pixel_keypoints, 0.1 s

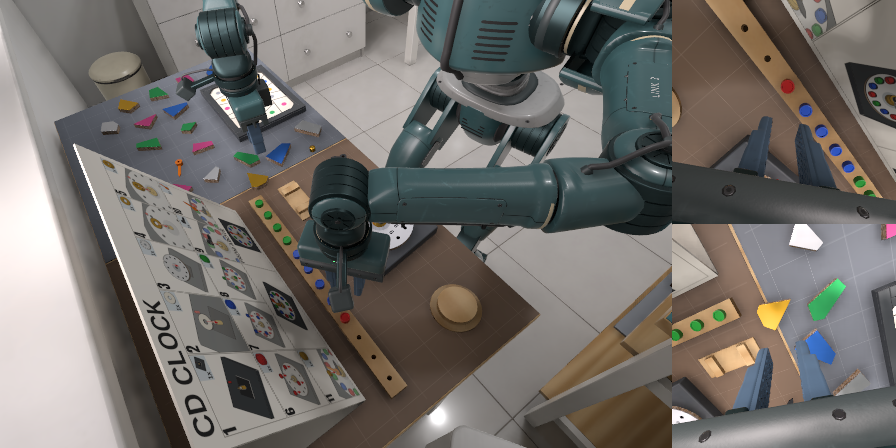R -152 -158 714, 6 58 81, -42 -73 55, 25. L 17 90 562, 6 58 81, -96 -18 20, 25. Base. Camera 1332, -6 -58 -81

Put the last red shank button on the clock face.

R403294501 L504560487493614489522625489 B500500500
